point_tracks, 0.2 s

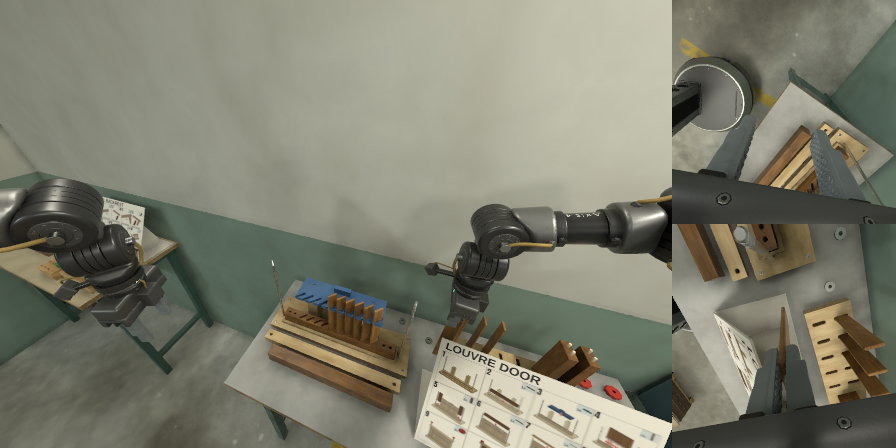R 301 248 579, 0 83 56, 43 -51 74, 6. L -392 214 487, 0 83 56, -2 -56 83, 52. Base. Camera 835, 0 -83 -56
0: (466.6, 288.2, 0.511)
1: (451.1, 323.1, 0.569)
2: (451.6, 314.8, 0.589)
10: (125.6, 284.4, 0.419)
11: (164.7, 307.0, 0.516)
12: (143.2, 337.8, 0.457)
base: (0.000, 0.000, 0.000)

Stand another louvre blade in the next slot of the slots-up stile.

0: (435.0, 286.8, 0.513)
1: (424.1, 321.4, 0.572)
2: (423.2, 314.5, 0.588)
10: (125.6, 284.2, 0.420)
11: (164.7, 307.0, 0.517)
12: (143.2, 337.7, 0.457)
